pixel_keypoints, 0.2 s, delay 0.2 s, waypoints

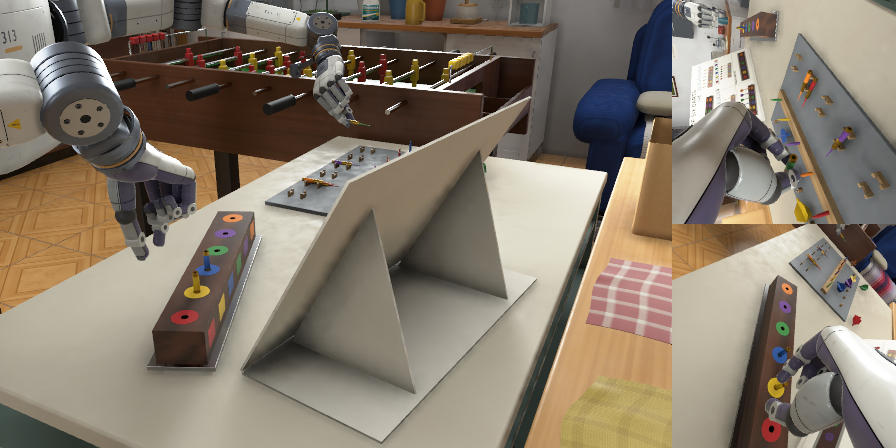R -217 21 748, 0 92 39, 30 -38 88, 10, tips 15 29 124, 15 64 125, 6 43 74, -10 40 66, -22 39 60. L 25 -224 1373, 57 82 6, 43 -36 83, 0, tips 15 -36 125, 17 -55 126, 7 -44 68, -10 -41 60, -21 -40 55. Base. Camera 448, 0 -92 -40

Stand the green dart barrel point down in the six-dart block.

R301378499309532502321519497t500500500i500500500m500500500r500499499l500500499 L472263415496347432492350431t500495499i501505498m500500500r501501500l500501500 B500500500
